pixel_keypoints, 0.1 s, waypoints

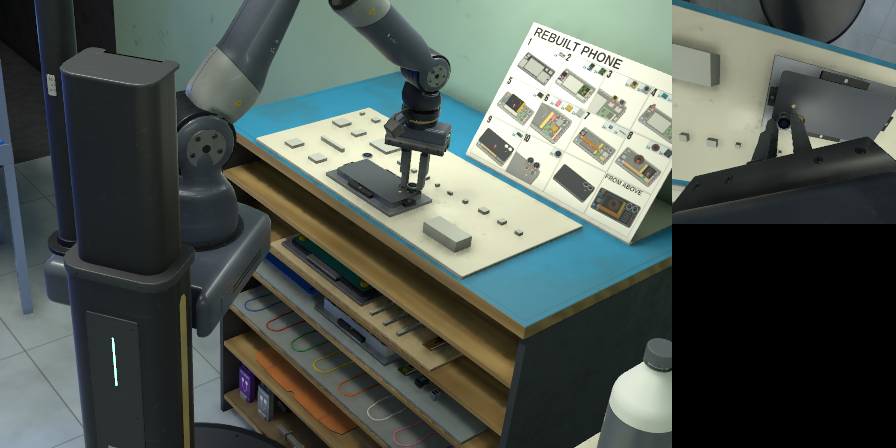R 144 -81 1789, -6 86 51, -93 -23 29, 20. Base. Camera 879, 6 -86 -51

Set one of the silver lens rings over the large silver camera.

R582349500584439500566433499 B500500500
